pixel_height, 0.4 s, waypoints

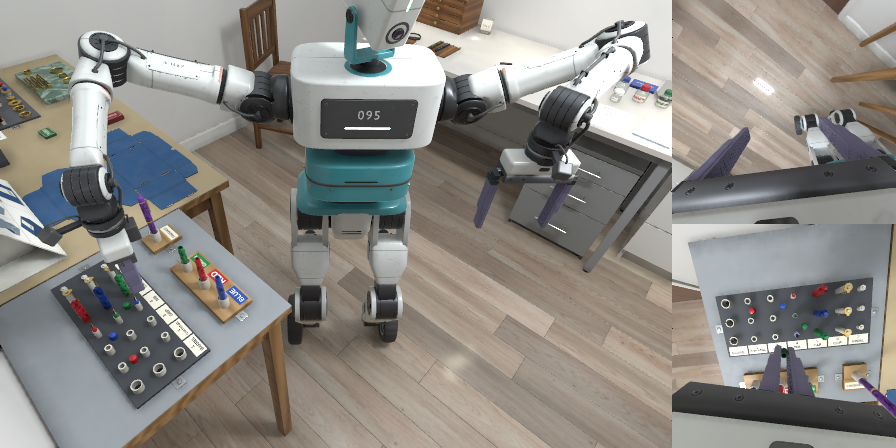R -391 704 512, 0 100 -2, -54 2 84, 11. L 388 590 610, 0 100 0, -100 0 -5, 128. Base. Camera 831, 3 71 70, 100 -4 0

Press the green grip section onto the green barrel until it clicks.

R159246149502500500489 L510219242500500500500 B500500500
